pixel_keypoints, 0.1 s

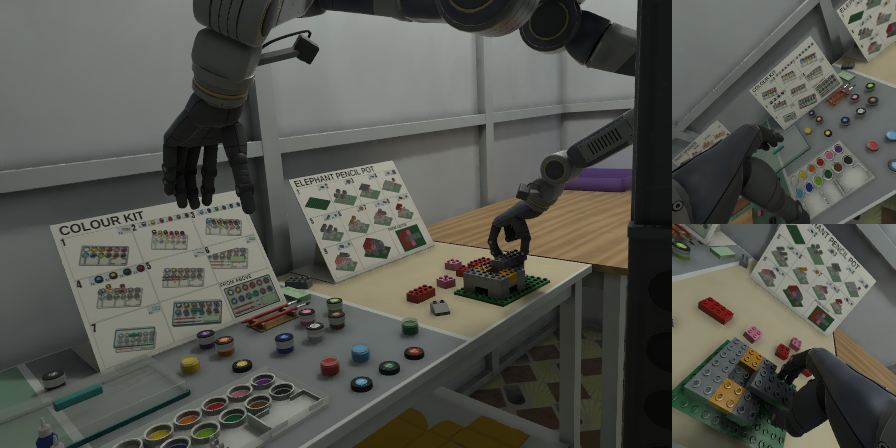R 402 75 1181, 8 98 20, -63 -11 77, 38, tips 15 20 124, 24 73 125, 7 73 125, -10 42 58, -22 41 52. L -140 -29 637, 9 97 21, 65 10 -75, 96, tips 15 12 123, 21 -106 124, 4 -106 125, -13 -107 122, -28 -104 102. Base. Camera 422, -9 -97 -21

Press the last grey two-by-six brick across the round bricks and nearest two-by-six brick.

R671468499684547497659541501t500499500i500500500m500500500r500499505l500499504 L374317500t500500500 B500500500
